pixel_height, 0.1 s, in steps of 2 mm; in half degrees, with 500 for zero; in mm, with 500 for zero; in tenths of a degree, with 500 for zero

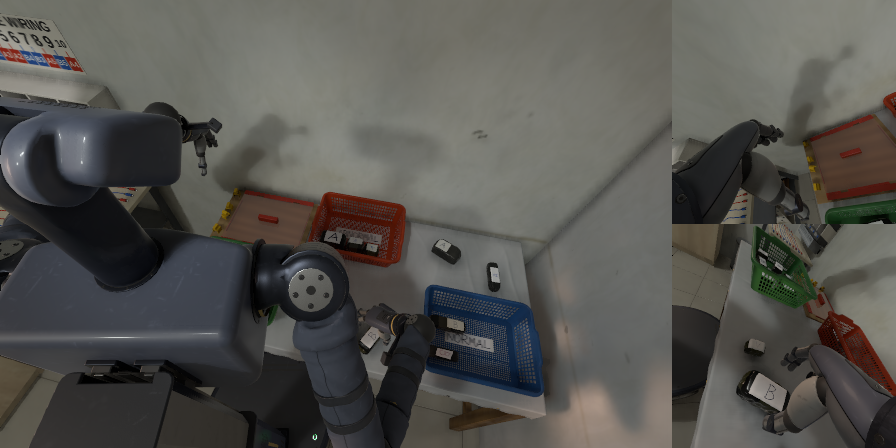R 129 953 307, 1 100 -1, -74 1 67, 77, tips 15 1 125, 24 93 126, 7 93 126, -10 40 66, -22 39 59. L -351 613 688, 0 100 0, 1 0 -100, 96, tips 15 12 123, 21 -106 124, 4 -106 125, -13 -107 122, -28 -104 102. Base. Camera 1780, 1 80 60, 100 -2 0

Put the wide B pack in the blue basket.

R372332409500499500495t500504500i500496500m500495500r500500500l500500500 L207156584 B500500500
